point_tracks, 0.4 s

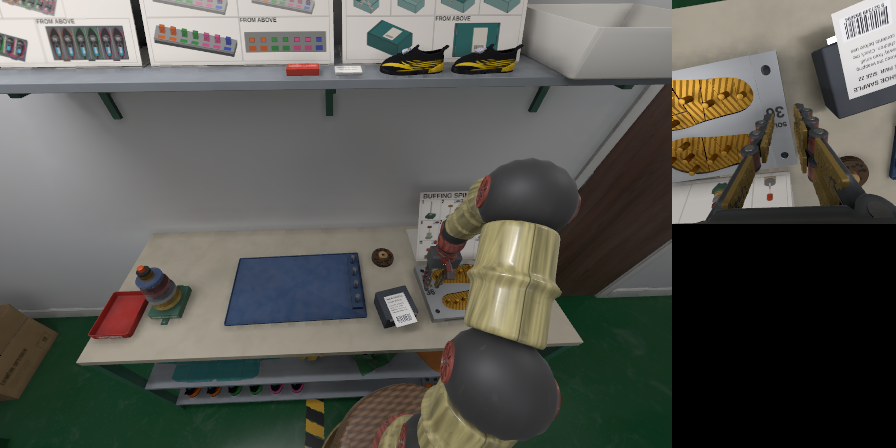R 344 212 959, 1 70 71, -100 -3 4, 27. Base. Camera 950, 0 -70 -71
0: (440.2, 262.0, 0.874)
1: (437.6, 282.3, 0.958)
2: (424.4, 281.8, 0.960)
base: (0.000, 0.000, 0.000)

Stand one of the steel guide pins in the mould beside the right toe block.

0: (409.5, 263.8, 0.869)
1: (409.4, 284.1, 0.954)
2: (396.1, 283.5, 0.955)
